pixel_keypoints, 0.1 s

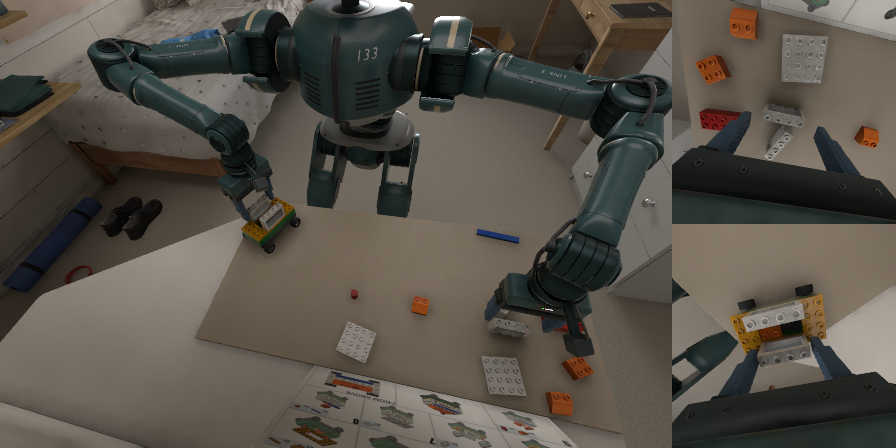R -193 -46 757, 7 61 79, -61 66 -45, 72. L 334 175 562, 7 61 79, -96 -16 21, 88. Base. Camera 653, -7 -61 -79

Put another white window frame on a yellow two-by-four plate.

R404410488433450489406484489 L708602518647634514709653515 B500500500
